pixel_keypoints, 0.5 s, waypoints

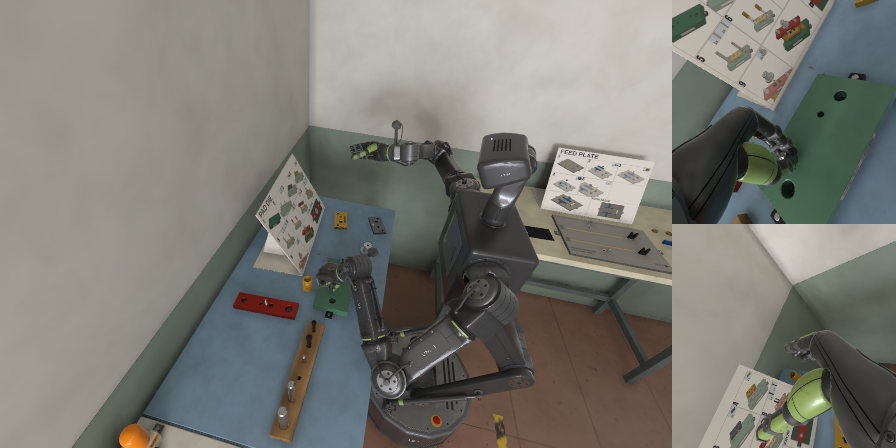R 68 -276 1195, -97 21 14, 1 -51 86, 96, tips 15 -12 123, 21 106 124, 4 106 125, -13 107 122, -28 104 102. L -14 214 1056, -5 77 64, 73 47 -50, 0, tips 15 -39 125, 24 -53 126, 7 -55 125, -10 -42 58, -21 -41 53. Base. Camera 1758, 6 -75 -66

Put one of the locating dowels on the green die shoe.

R547381500517400500516386500 L497558503496594506494592501t500498498i499500499m500499499r500500502l501500502 B500500500
